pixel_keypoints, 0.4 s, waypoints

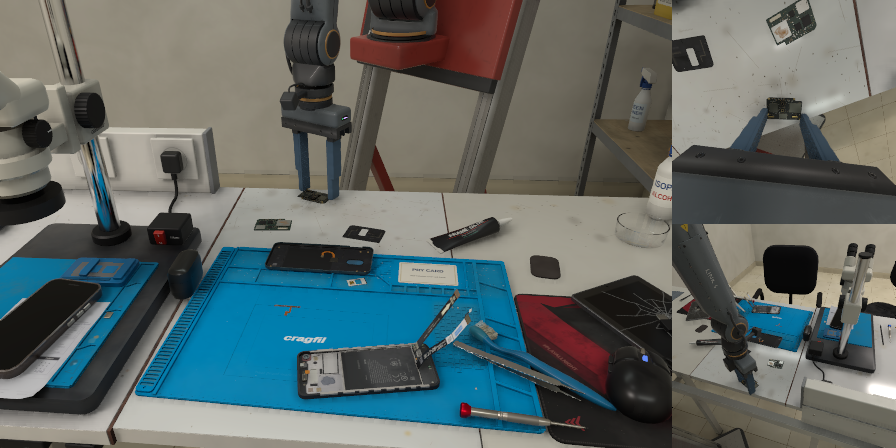R -34 -71 1044, 2 87 48, -81 -27 53, 60. Camera 452, -2 -88 -48

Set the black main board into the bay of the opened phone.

R478330455496430458466417458
